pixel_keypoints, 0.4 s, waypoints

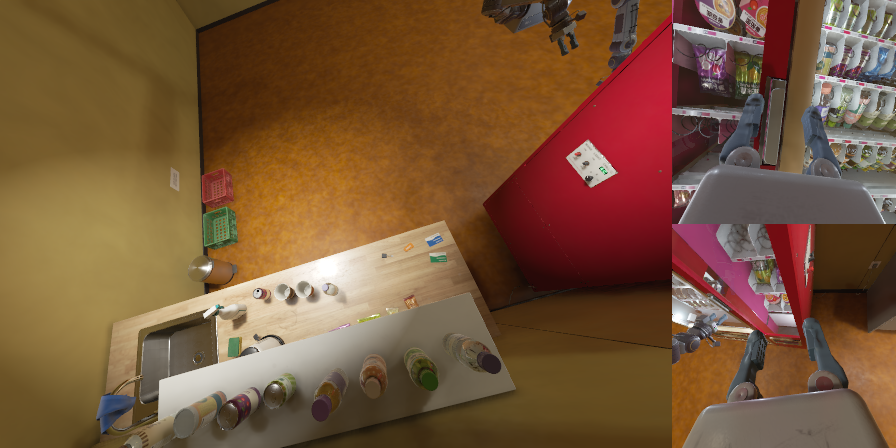R 1052 -791 1009, 55 81 20, -82 56 -4, 42. L 1530 -687 1193, 37 91 20, 93 -34 -17, 44. Base. Camera 1308, -18 -34 -92

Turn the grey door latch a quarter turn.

R722198500 L775262512784293513770300513 B500500500
